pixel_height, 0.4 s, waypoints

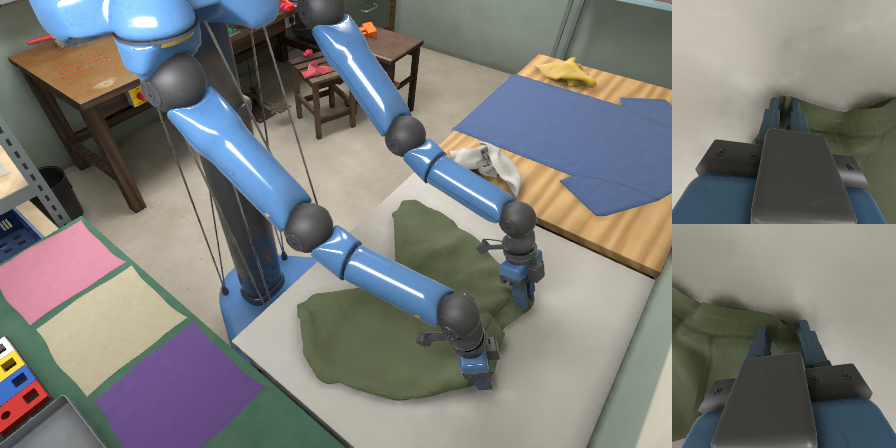R 275 872 403, 37 93 -4, -10 0 -99, 43. L 417 878 584, 24 93 -29, -76 0 -65, 16. Base. Camera 1047, -2 72 69, 100 3 0

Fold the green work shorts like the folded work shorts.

R481372175500500500467 L524299168500500500484 B500500500
